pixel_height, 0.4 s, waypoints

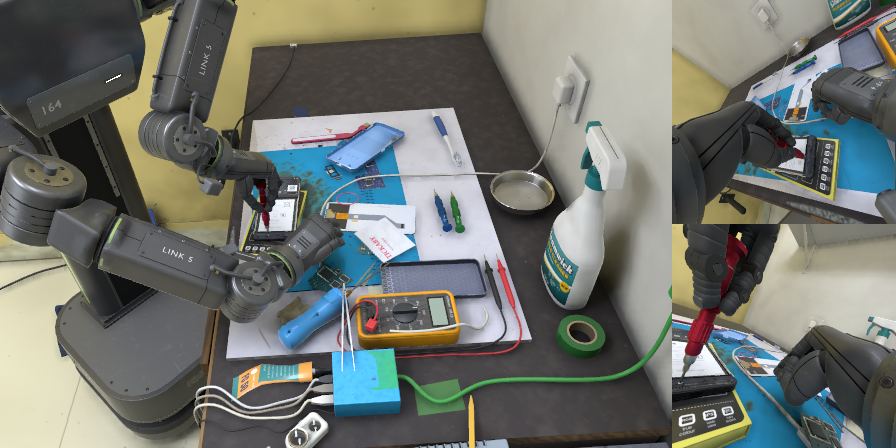R -52 669 674, 26 69 67, 64 -65 41, 0, tips 18 37 67, 15 38 104, 5 37 62, -8 33 56, -19 32 50. L -146 614 687, 5 100 0, -81 4 -58, 2, tips 12 -32 104, 19 -43 105, 5 -51 105, -9 -36 47, -18 -35 43. Camera 707, -3 69 72, 100 5 0

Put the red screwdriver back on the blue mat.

R323232038t500500500i500502501m500500500r500500500l500500500 L262202098500500501498t500486495i500502499m500513494r500500500l500500500
